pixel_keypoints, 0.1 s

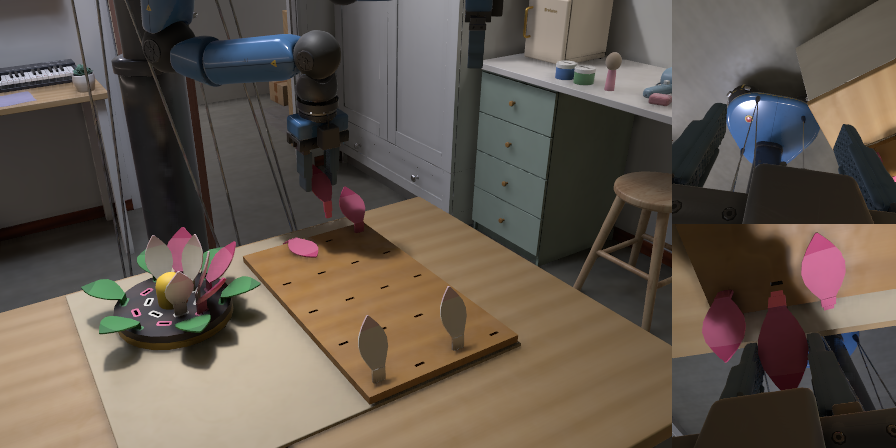R -31 -79 1154, -1 85 53, -86 26 -43, 40. L 279 -337 1310, 3 89 45, -19 45 -87, 94. Base. Camera 581, -3 -89 -45

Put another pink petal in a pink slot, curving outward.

R474308458490403458463416457 L641155500 B500500500
